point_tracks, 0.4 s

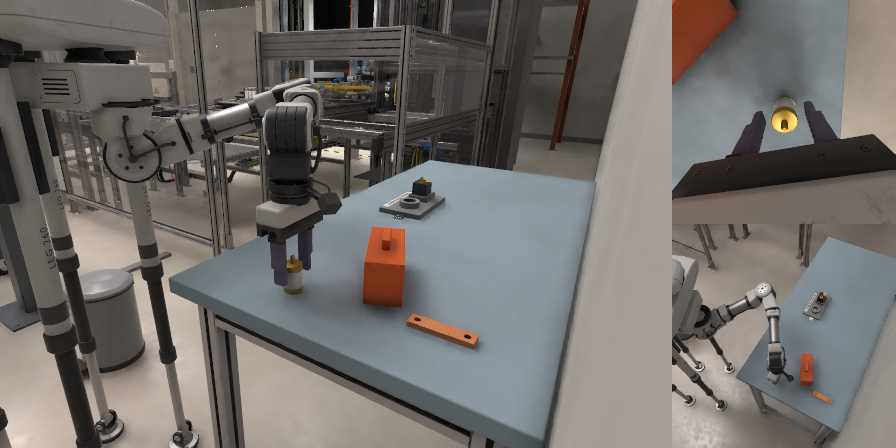R -70 74 660, -1 93 35, -51 30 -80, 54. Base. Camera 1201, 1 -94 -35
0: (290.0, 198.1, 0.618)
1: (305.2, 260.0, 0.690)
2: (277.8, 277.9, 0.630)
base: (0.000, 0.000, 0.000)

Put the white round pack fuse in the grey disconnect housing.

0: (289.9, 198.5, 0.618)
1: (298.3, 264.8, 0.675)
2: (285.7, 273.1, 0.647)
